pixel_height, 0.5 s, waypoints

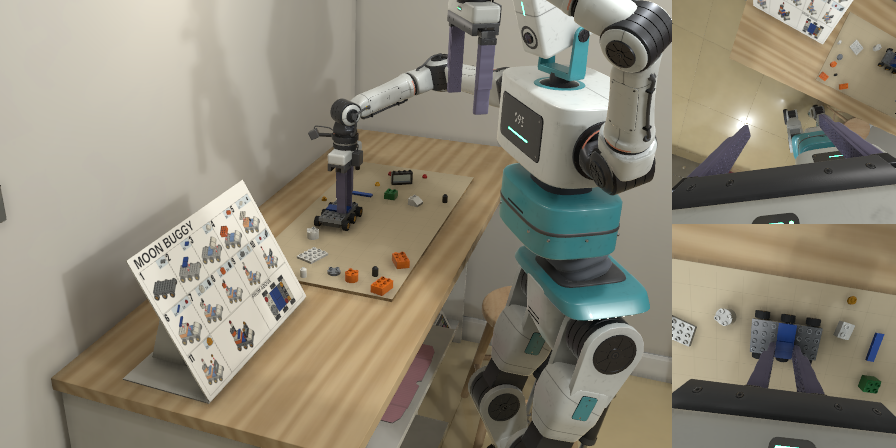R 24 866 1987, 0 100 0, 37 0 93, 31. L 231 393 1386, 0 100 0, -19 0 98, 128. Base. Camera 923, 0 42 91, 100 0 0

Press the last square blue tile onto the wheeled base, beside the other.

R344204057500500499510 L465095530500500500500
